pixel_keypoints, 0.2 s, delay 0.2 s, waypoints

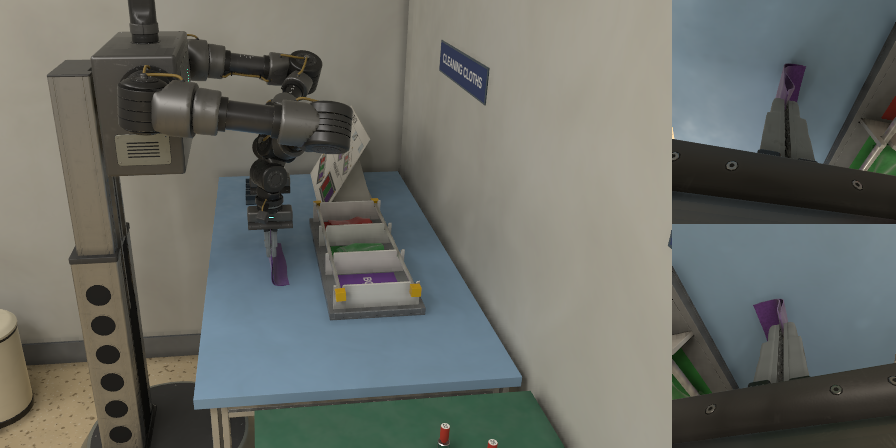R -166 71 1698, -1 91 41, -99 5 -12, 2. L -185 -25 1887, -1 91 41, 99 -4 11, 2. Base. Camera 1662, 1 -91 -41

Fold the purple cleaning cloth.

R418496506426559506415560506 L418448507422506506418506507 B500500500
